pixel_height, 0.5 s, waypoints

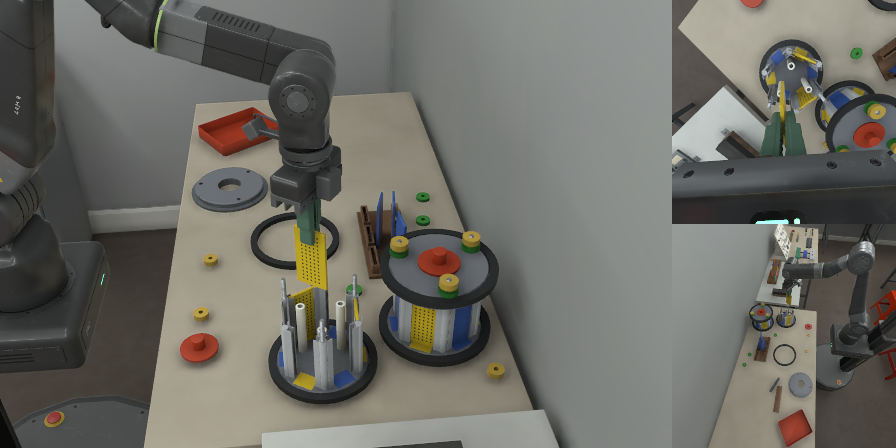R -50 616 822, 0 100 0, 50 0 87, 3. Base. Camera 903, -1 59 81, 100 2 0

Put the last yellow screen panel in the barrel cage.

R299272242500494500497 B500500500
